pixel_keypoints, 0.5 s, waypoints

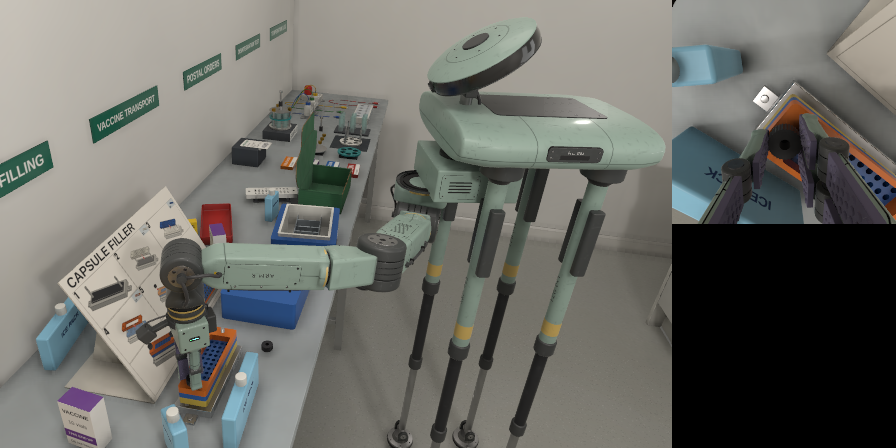R -267 282 967, -6 87 48, -48 -45 75, 24. Base. Camera 820, 6 -87 -48

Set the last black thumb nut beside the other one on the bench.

R352648500367722520347724481 B500500500
